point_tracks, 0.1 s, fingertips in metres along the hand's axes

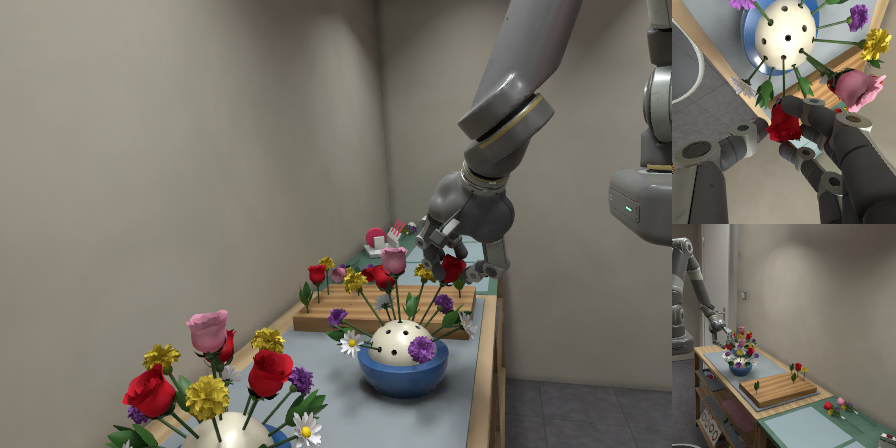R 190 60 745, -1 66 75, -71 -54 46, 35, tips 0 -30 175, 30 6 177, 0 29 178, -30 5 177. Base. Camera 426, -9 -98 -16
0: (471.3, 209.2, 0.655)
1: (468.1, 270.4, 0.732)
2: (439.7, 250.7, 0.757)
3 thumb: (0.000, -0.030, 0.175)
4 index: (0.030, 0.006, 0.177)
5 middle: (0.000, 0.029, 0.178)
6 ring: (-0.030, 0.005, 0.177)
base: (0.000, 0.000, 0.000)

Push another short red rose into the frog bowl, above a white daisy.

0: (469.0, 213.4, 0.658)
1: (462.2, 271.3, 0.738)
2: (441.4, 256.8, 0.757)
3 thumb: (0.000, -0.021, 0.173)
4 index: (0.030, 0.001, 0.175)
5 middle: (0.000, 0.021, 0.175)
6 ring: (-0.030, 0.002, 0.176)
